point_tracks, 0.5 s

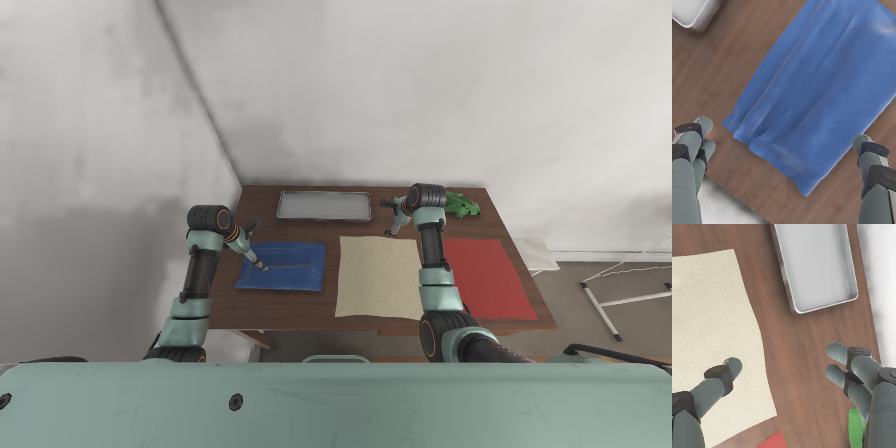R 189 -16 790, -17 22 96, 22 -94 25, 79, tips 0 -49 146, 12 47 147, -12 47 147. L -269 88 740, 12 43 90, 56 72 -42, 126, tips 0 75 146, 12 -74 146, -12 -74 146. Base. Head 0 55. Camera 1561, 2 -57 -82
0: (404.4, 208.9, 0.674)
1: (386.2, 231.7, 0.777)
2: (390.8, 205.4, 0.802)
3: (0.000, -0.049, 0.146)
4: (0.012, 0.047, 0.147)
5: (-0.012, 0.047, 0.147)
10: (234.6, 236.2, 0.633)
11: (263.0, 267.4, 0.710)
12: (245.1, 233.4, 0.771)
13: (0.000, 0.075, 0.146)
14: (0.012, -0.074, 0.146)
15: (-0.012, -0.074, 0.146)
base: (0.000, 0.000, 0.000)
head: (0.001, 0.959)

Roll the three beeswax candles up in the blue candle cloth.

0: (404.4, 209.0, 0.674)
1: (386.2, 231.8, 0.777)
2: (390.8, 205.3, 0.802)
4: (0.012, 0.048, 0.146)
5: (-0.012, 0.048, 0.147)
10: (245.1, 237.5, 0.637)
11: (276.0, 265.7, 0.715)
12: (246.6, 241.2, 0.767)
13: (0.000, 0.074, 0.146)
head: (0.002, 0.959)
